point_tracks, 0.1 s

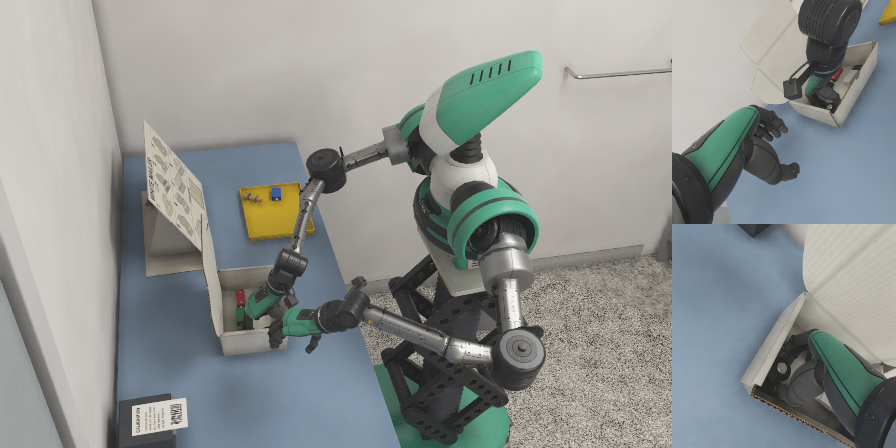R -173 272 1711, 17 76 63, -97 24 -3, 35, tips 16 22 124, 25 74 125, 6 72 124, -10 43 56, -22 42 50. L -91 265 1516, -19 73 66, 91 38 -16, 52, tips 15 -13 124, 21 -80 125, 4 -80 125, -13 -81 121, -28 -83 109. Base. Camera 2150, 3 -79 -62
0: (255.3, 298.1, 1.635)
1: (277.4, 328.0, 1.712)
2: (256.0, 333.3, 1.710)
3: (0.016, 0.022, 0.124)
4: (0.025, 0.074, 0.125)
5: (0.006, 0.072, 0.124)
6: (-0.010, 0.043, 0.056)
7: (-0.022, 0.042, 0.050)
10: (302.7, 306.4, 1.437)
11: (308.9, 347.7, 1.510)
12: (280.0, 334.5, 1.522)
13: (0.015, -0.013, 0.124)
14: (0.021, -0.080, 0.125)
15: (0.004, -0.080, 0.125)
16: (-0.013, -0.081, 0.121)
17: (-0.028, -0.083, 0.109)
base: (0.000, 0.000, 0.000)

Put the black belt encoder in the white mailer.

0: (255.1, 295.9, 1.630)
1: (278.0, 325.8, 1.707)
2: (255.1, 331.5, 1.705)
3: (0.015, 0.022, 0.124)
4: (0.025, 0.078, 0.125)
5: (0.006, 0.073, 0.124)
6: (-0.010, 0.044, 0.056)
10: (302.6, 306.4, 1.437)
11: (308.8, 347.7, 1.510)
12: (279.8, 334.5, 1.522)
